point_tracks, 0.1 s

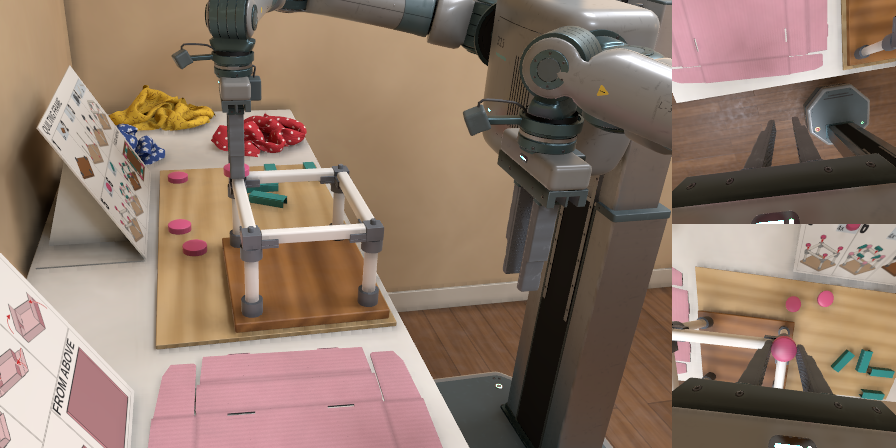R -177 -104 1206, -4 89 45, -19 -45 87, 45. L 229 59 838, -4 89 45, -20 -45 87, 31. Base. Camera 640, 4 -89 -45
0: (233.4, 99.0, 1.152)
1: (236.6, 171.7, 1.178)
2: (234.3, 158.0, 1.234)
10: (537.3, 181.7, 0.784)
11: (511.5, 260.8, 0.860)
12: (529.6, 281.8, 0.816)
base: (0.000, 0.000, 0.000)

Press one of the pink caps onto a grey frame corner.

0: (233.8, 98.8, 1.152)
1: (236.5, 170.4, 1.182)
2: (234.5, 158.9, 1.230)
10: (538.1, 181.3, 0.784)
11: (512.1, 260.5, 0.860)
12: (530.3, 281.4, 0.816)
